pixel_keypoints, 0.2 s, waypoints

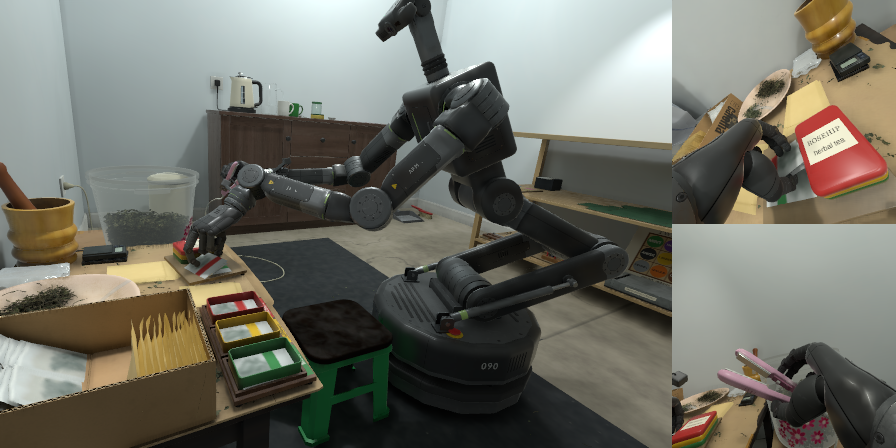R -344 -144 1189, -32 55 -77, -74 -66 -16, 37, tips 12 20 124, 24 73 125, 6 71 125, -10 41 61, -22 40 55. L -315 85 864, -16 97 19, 66 -4 75, 33, tips 15 -23 124, 24 -71 125, 7 -71 125, -10 -40 66, -21 -39 60. Base. Camera 379, 8 -96 -28

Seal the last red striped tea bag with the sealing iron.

R414411500401441499392427501t501505499i500498500m500498500r500500500l501500501 L374478501381548505358553499t500504500i500497500m500496500r500500500l500500500 B500500500
